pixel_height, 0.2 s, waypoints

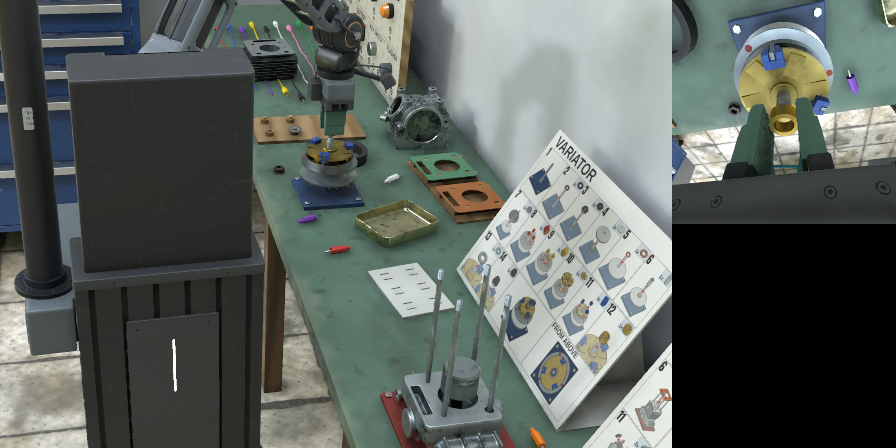R 36 797 1749, -1 100 -1, 24 0 -97, 23. Base. Camera 946, 3 50 87, 100 -6 0

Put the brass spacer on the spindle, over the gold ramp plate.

R331128142500500500477 B500500500
